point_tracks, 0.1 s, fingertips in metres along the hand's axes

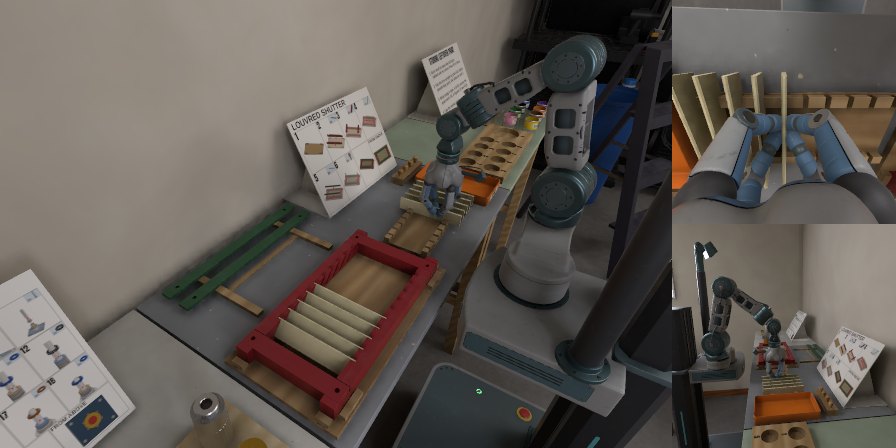R 299 -44 1166, 0 81 59, -97 13 -18, 8, tips 0 -13 156, 13 0 157, 0 13 157, -13 0 157. Base. Camera 696, 1 -81 -59
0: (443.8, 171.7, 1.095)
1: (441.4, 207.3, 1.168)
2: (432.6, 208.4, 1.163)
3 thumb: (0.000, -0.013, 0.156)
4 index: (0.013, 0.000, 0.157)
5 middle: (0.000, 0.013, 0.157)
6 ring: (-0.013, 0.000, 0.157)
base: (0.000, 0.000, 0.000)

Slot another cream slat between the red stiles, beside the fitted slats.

0: (443.8, 171.6, 1.095)
1: (440.2, 207.4, 1.168)
2: (433.8, 208.2, 1.164)
3 thumb: (0.000, 0.009, 0.142)
4 index: (-0.023, 0.000, 0.130)
5 middle: (0.000, -0.021, 0.132)
6 ring: (0.022, 0.000, 0.131)
base: (0.000, 0.000, -0.001)
